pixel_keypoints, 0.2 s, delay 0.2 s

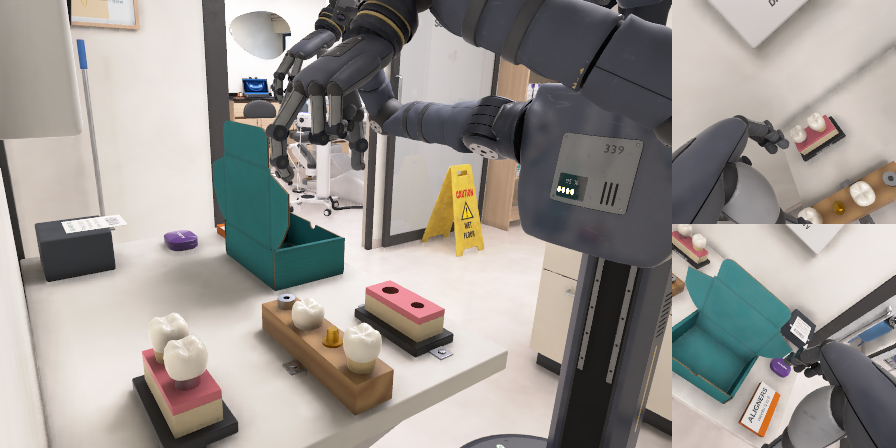R -56 -262 981, -2 95 30, -79 16 -59, 96, tips 15 -12 123, 21 106 124, 4 106 125, -13 107 122, -28 104 102. L -15 -67 523, -2 95 30, 82 -16 56, 81, tips 15 2 124, 24 -92 125, 6 -96 125, -10 -41 66, -22 -39 60. Camera 346, 2 -95 -30

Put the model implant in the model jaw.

R472216500495309500448309501 L463316620489463582436469645t500480500i500512500m500519500r500500500l500500500
